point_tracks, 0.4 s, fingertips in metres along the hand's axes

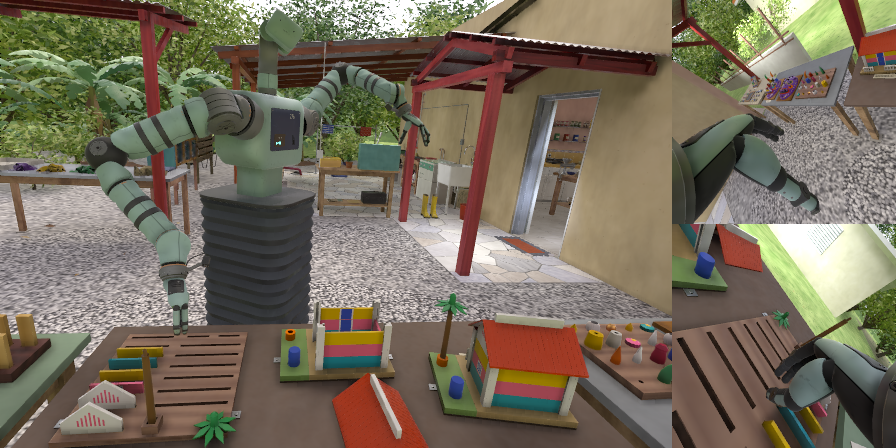R -367 245 829, -6 96 26, 38 26 -88, 17, tips 13 24 104, 18 54 105, 3 54 105. L 300 -316 1349, -6 96 27, -92 -16 35, 81, tips 13 10 103, 18 -89 104, 3 -90 105. Base. Camera 1280, 6 -96 -27
0: (178.2, 279.5, 0.797)
1: (181.3, 321.7, 0.845)
2: (181.2, 329.9, 0.812)
3 thumb: (0.013, 0.024, 0.104)
4 index: (0.018, 0.054, 0.105)
5 middle: (0.003, 0.054, 0.105)
10: (416.0, 109.4, 1.317)
11: (399.4, 140.8, 1.367)
12: (425.3, 142.7, 1.332)
13 thumb: (0.013, 0.010, 0.103)
14 index: (0.018, -0.089, 0.104)
15 middle: (0.003, -0.090, 0.105)
base: (0.000, 0.000, 0.000)

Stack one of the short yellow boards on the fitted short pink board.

0: (139.2, 285.4, 0.790)
1: (146.2, 327.3, 0.840)
2: (141.0, 336.3, 0.805)
4 index: (0.018, 0.055, 0.105)
10: (416.1, 109.4, 1.316)
11: (399.5, 140.8, 1.367)
12: (425.4, 142.8, 1.332)
